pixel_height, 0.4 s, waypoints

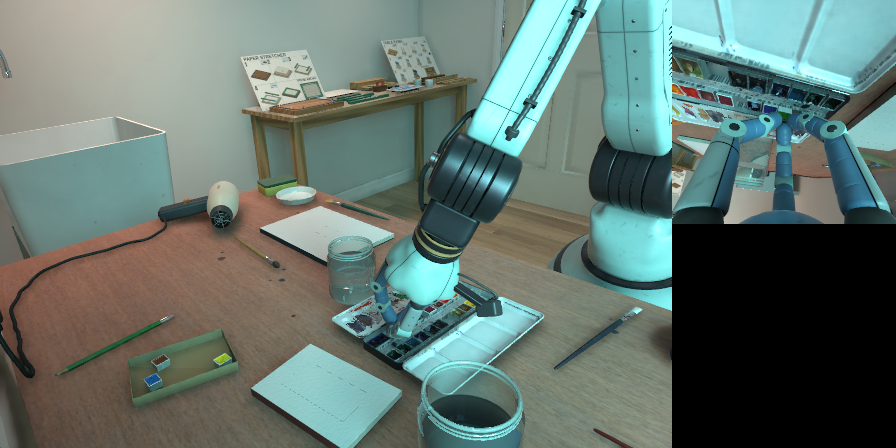R 55 379 539, -29 90 33, -89 -12 -45, 3, tips 0 -12 146, 9 8 146, -5 3 144. Base. Camera 409, -3 39 92, 100 7 0

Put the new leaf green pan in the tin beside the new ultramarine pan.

R393312039500500500516t500494500i507501500m490506502 B500500500
